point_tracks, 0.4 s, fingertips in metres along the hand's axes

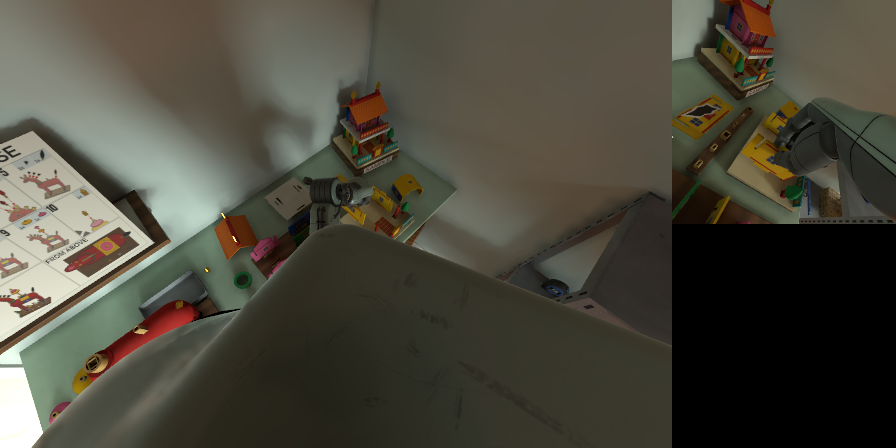R 61 -70 885, 5 44 90, 72 -64 28, 0, tips 20 47 148, 31 65 149, 8 65 150, -13 51 67. Base. Head -66 61. Camera 909, 0 -49 -87
0: (353.3, 182.9, 0.777)
1: (350.6, 204.7, 0.882)
2: (354.6, 201.2, 0.887)
3 thumb: (0.020, 0.047, 0.148)
4 index: (0.031, 0.065, 0.149)
5 middle: (0.008, 0.065, 0.150)
6 ring: (-0.013, 0.051, 0.067)
base: (0.000, 0.000, 0.000)
head: (-1.152, 1.063)

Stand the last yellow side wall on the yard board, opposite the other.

0: (361.7, 189.2, 0.834)
1: (358.6, 208.9, 0.939)
2: (362.4, 205.6, 0.944)
3 thumb: (0.021, 0.061, 0.144)
4 index: (0.029, 0.059, 0.147)
5 middle: (0.007, 0.057, 0.146)
6 ring: (-0.013, 0.051, 0.068)
